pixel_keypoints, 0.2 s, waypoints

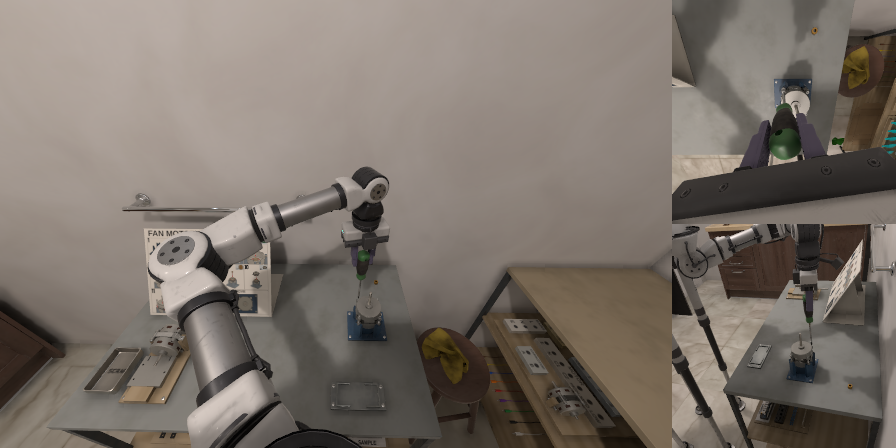R 72 98 611, 0 81 58, 98 -12 17, 33. Base. Camera 712, 0 -81 -58

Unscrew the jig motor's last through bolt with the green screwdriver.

R528499498517549515533555482 B499500500
